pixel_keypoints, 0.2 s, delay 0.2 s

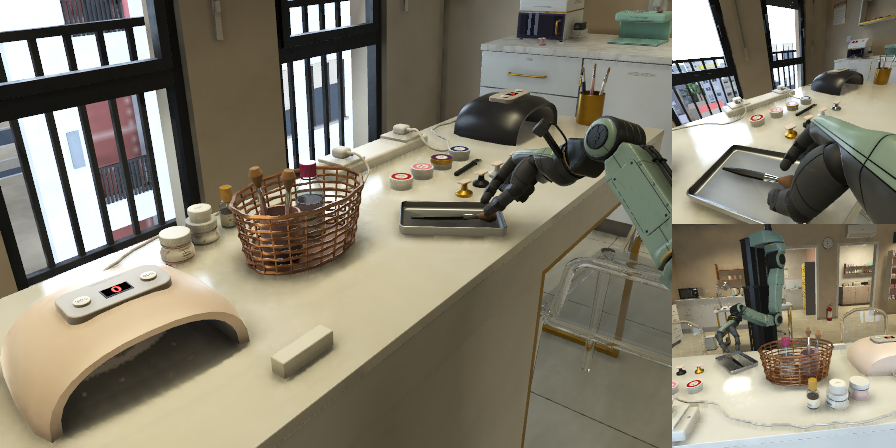R 293 -42 1136, -62 67 41, 11 -44 89, 18, tips 20 30 148, 20 82 150, 8 53 80, -14 49 73. Camera 493, -4 -91 -41

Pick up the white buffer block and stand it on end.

R665388424632481434628462439t500495500i499504500m500499508r500500506
